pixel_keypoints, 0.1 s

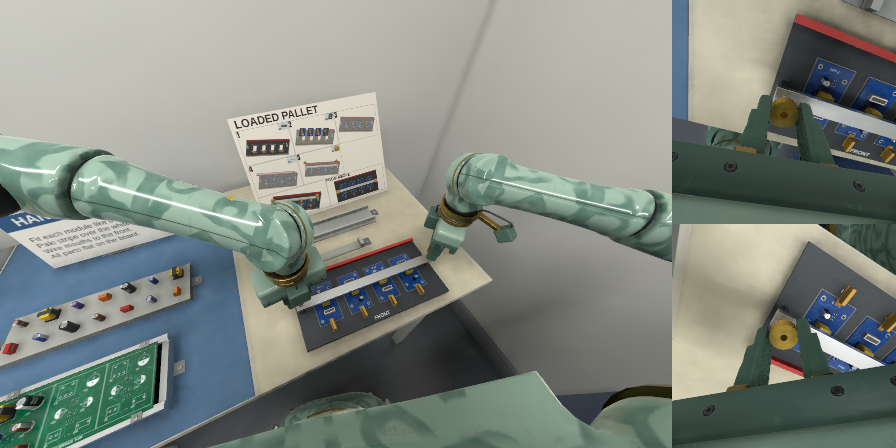R 227 60 520, 0 64 77, -45 69 -57, 26. L -75 146 442, 0 64 77, 89 -35 29, 25. Base. Head -10 50. Camera 521, 0 -64 -77

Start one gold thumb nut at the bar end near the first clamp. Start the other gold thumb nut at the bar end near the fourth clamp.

R616487505597532491595542518 L453567507467607497457613514 B500500500
